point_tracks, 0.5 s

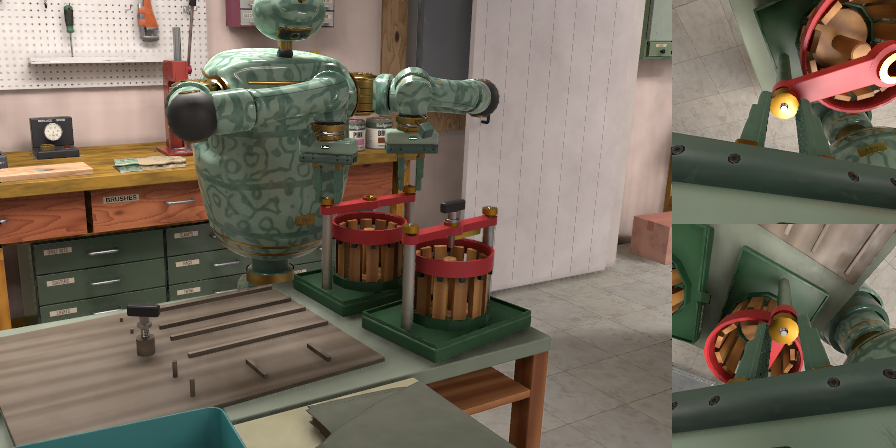R -16 -56 1504, -1 97 26, -96 -8 26, 29. L 163 -87 1619, -1 96 27, -100 0 -3, 27. Base. Camera 570, 1 -96 -26
0: (327.6, 137.7, 1.473)
1: (338.5, 196.7, 1.498)
2: (315.6, 195.0, 1.510)
10: (410.5, 129.4, 1.587)
11: (398.0, 183.5, 1.619)
12: (419.2, 183.5, 1.620)
base: (0.000, 0.000, 0.000)

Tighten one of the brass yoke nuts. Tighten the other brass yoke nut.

0: (326.5, 138.1, 1.472)
1: (329.9, 196.9, 1.497)
2: (322.0, 195.6, 1.508)
10: (410.2, 129.0, 1.587)
11: (403.5, 182.8, 1.621)
12: (412.4, 183.5, 1.616)
base: (0.000, 0.000, -0.001)
